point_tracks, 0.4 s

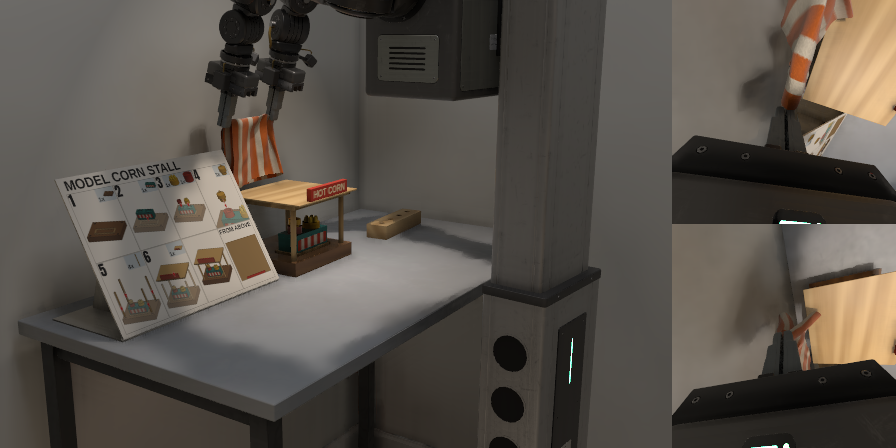R -151 -258 1928, -22 90 37, 80 38 -46, 2. L -245 -225 1793, -23 90 37, 81 39 -45, 2. Base. Camera 519, 0 -97 -23
0: (281.0, 63.8, 1.884)
1: (267.5, 112.0, 1.933)
2: (274.7, 115.0, 1.923)
10: (233.3, 67.0, 1.749)
11: (227.2, 121.8, 1.788)
12: (219.7, 118.5, 1.798)
base: (0.000, 0.000, 0.000)

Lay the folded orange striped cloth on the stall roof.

0: (296.2, 81.1, 1.869)
1: (284.3, 130.3, 1.916)
2: (292.9, 133.2, 1.904)
10: (250.2, 85.9, 1.734)
11: (246.5, 141.7, 1.769)
12: (238.0, 138.5, 1.780)
